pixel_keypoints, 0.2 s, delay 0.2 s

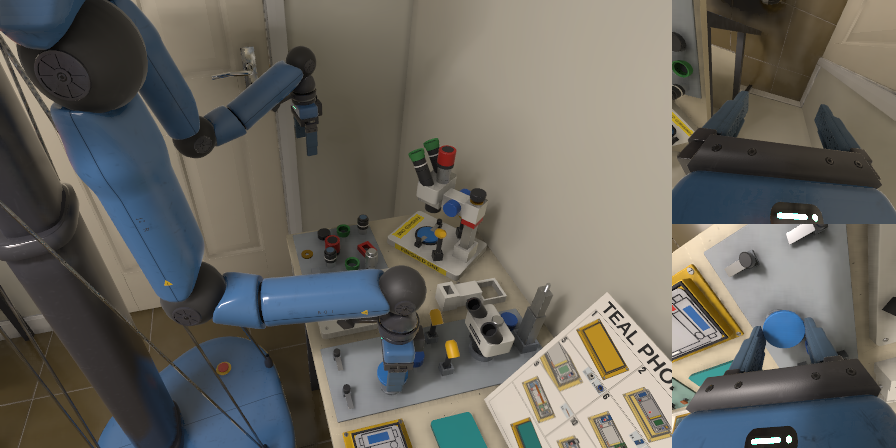R 106 272 841, 2 76 65, -1 -65 76, 56. L -83 -229 1254, 1 76 65, -35 -61 72, 94. Base. Camera 801, -1 -76 -65

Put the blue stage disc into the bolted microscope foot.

R542591548546671552531633536 L467316500 B500500500
